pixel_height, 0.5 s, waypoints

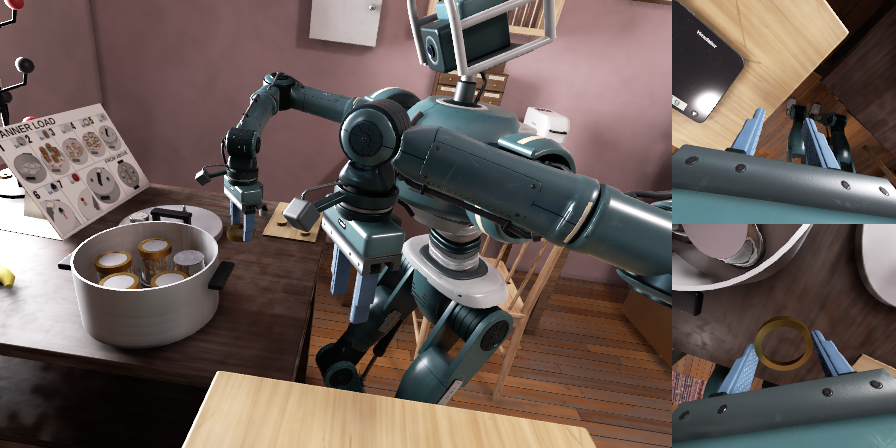R -170 459 853, 1 100 0, -55 0 83, 67. L 53 302 411, 0 100 0, -41 0 91, 48. Base. Camera 588, 5 44 90, 99 -12 0

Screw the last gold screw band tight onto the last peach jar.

R247217178500395499490 L348297286 B500500500
